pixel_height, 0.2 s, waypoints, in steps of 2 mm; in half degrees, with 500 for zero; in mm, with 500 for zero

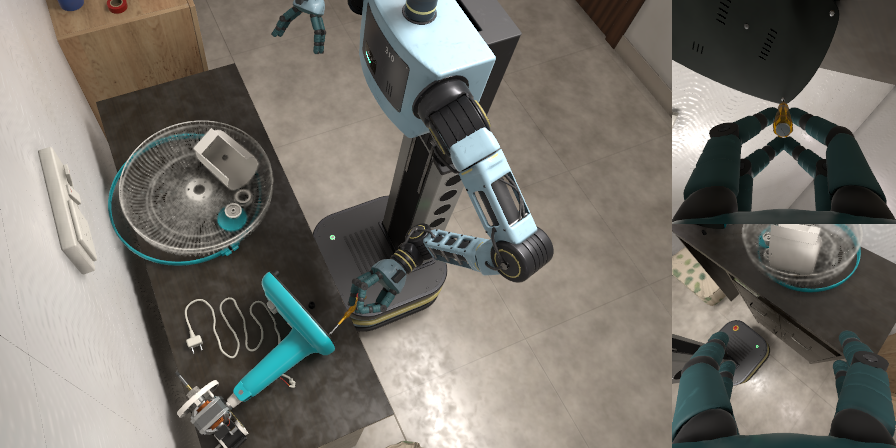R -52 1239 1241, -29 77 -57, -89 1 46, 112, tips 19 -66 131, 19 66 131, -19 66 131, -19 -66 131. L 111 1309 482, -70 15 -70, 65 54 -53, 7, tips 18 10 131, 19 -12 131, -19 -5 130, -19 5 130. Camera 2234, 4 88 47, 100 -4 0

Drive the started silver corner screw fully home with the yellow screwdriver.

R297040497500500500500i500500500m500500500r500500500 L356304465445511445493t500477487i502535477m500530478r500469478
